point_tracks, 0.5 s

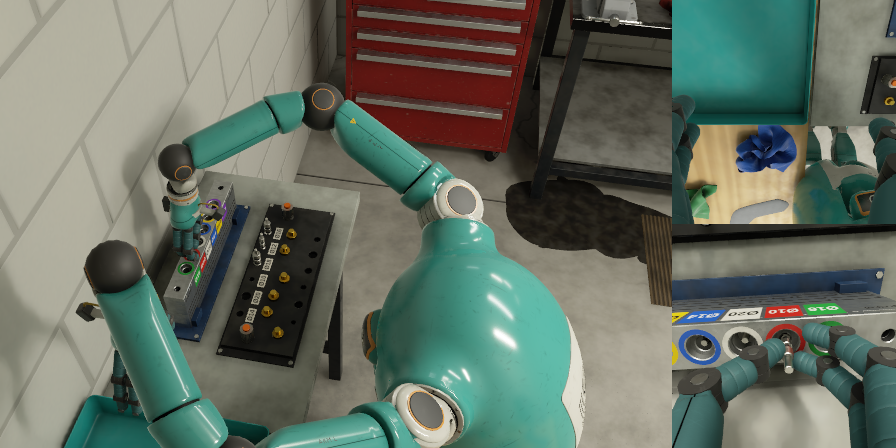R -304 47 1546, -1 70 72, -19 70 -69, 8, tips 0 -8 144, 12 22 146, -12 13 145. L -286 213 1116, 0 67 74, 24 -72 65, 126, tips 0 75 145, 12 -74 147, -12 -74 147. Base. Camera 1305, -1 -67 -74
0: (184.4, 204.8, 1.460)
1: (194.2, 240.5, 1.556)
2: (189.9, 249.9, 1.537)
3: (0.000, -0.008, 0.144)
4: (0.012, 0.022, 0.146)
5: (-0.012, 0.013, 0.145)
10: (132.0, 316.9, 1.027)
11: (167.3, 323.0, 1.164)
12: (128.2, 403.7, 1.069)
13: (0.000, 0.075, 0.145)
14: (0.012, -0.074, 0.147)
15: (-0.012, -0.074, 0.147)
base: (0.000, 0.000, 0.000)

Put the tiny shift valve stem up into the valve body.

0: (185.1, 207.7, 1.467)
1: (194.2, 244.3, 1.560)
2: (191.1, 251.1, 1.546)
3: (0.000, -0.005, 0.142)
5: (-0.012, 0.008, 0.143)
10: (132.0, 316.8, 1.027)
11: (167.4, 322.9, 1.164)
12: (128.2, 403.6, 1.069)
